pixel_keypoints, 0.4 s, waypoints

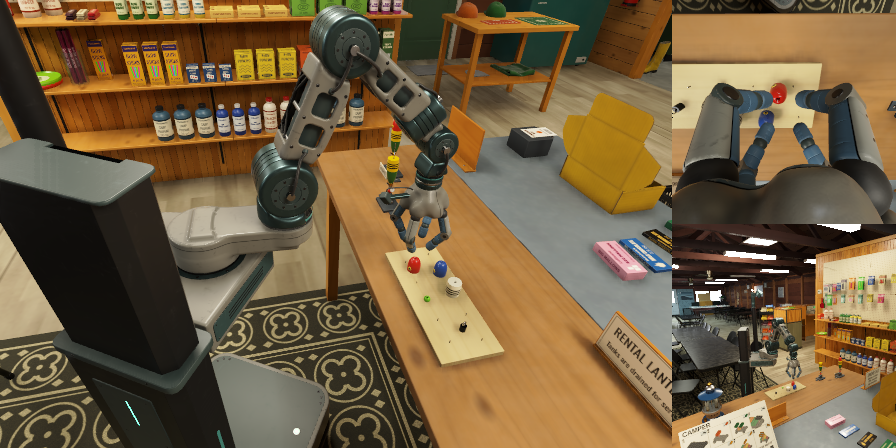R 200 37 984, -2 79 61, 53 -51 68, 46, tips 0 -32 157, 33 0 157, 0 32 157, -32 0 157. Base. Camera 1505, 2 -80 -60

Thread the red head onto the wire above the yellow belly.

R587471500574543498586520502i500500500m500500500r499500500
